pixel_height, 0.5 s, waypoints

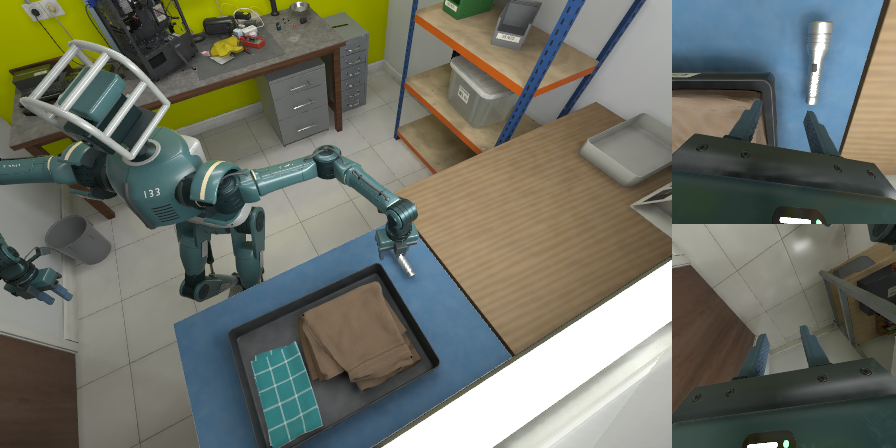R -897 898 333, 5 99 -16, 98 -1 20, 44. L 135 862 445, -1 100 -2, 98 1 21, 59. Base. Camera 1021, -4 84 54, 100 4 0

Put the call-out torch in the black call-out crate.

R058297123 L401249093500471500500 B500500500
